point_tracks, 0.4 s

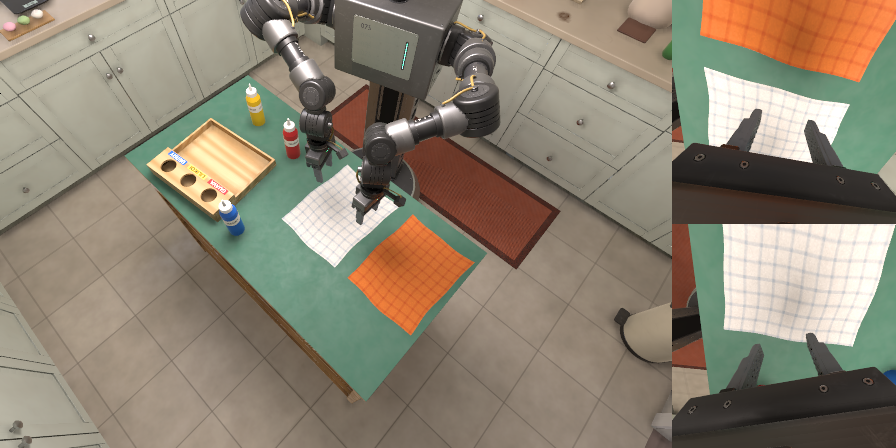R -38 -171 1171, 8 51 86, -41 80 -44, 60. L 95 -32 1113, -3 50 86, -68 62 -39, 61. Base. Camera 1093, 1 -46 -89
0: (318.8, 143.8, 1.068)
1: (328.5, 160.6, 1.188)
2: (318.0, 179.1, 1.153)
10: (370.9, 189.6, 1.009)
11: (357.6, 220.6, 1.097)
12: (374.7, 204.5, 1.129)
base: (0.000, 0.000, 0.000)

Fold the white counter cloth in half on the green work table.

0: (314.7, 155.0, 1.101)
1: (327.9, 172.7, 1.216)
2: (311.0, 187.5, 1.189)
10: (369.2, 196.7, 1.034)
11: (357.3, 225.2, 1.127)
12: (374.1, 208.6, 1.154)
